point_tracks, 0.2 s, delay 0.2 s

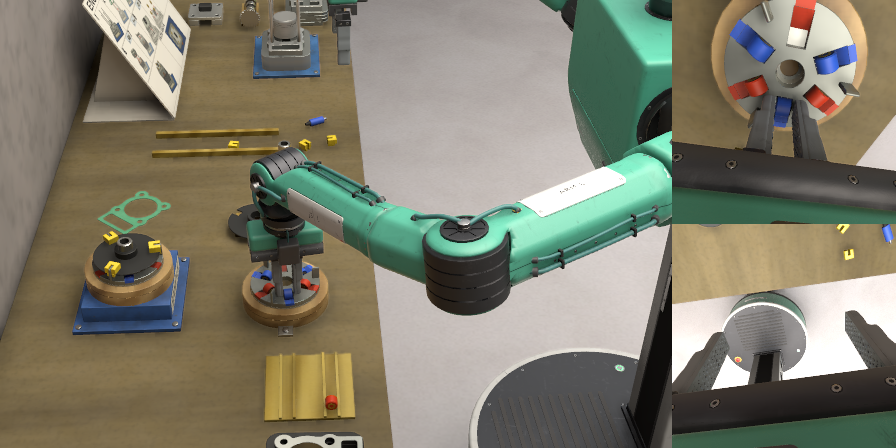R 8 -314 1726, 1 80 60, -8 -60 80, 110. L -76 98 1585, 2 80 60, 98 -13 14, 17. Camera 1082, -1 -80 -60
0: (339.2, -25.7, 1.654)
1: (343.0, 58.0, 1.674)
2: (336.9, 23.9, 1.778)
10: (283.2, 223.9, 1.513)
11: (298.2, 283.1, 1.587)
12: (275.2, 286.3, 1.582)

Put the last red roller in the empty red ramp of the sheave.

0: (339.4, -25.7, 1.654)
1: (343.1, 58.0, 1.674)
2: (337.0, 23.9, 1.778)
10: (284.0, 207.3, 1.484)
11: (299.0, 268.0, 1.559)
12: (275.8, 272.0, 1.552)
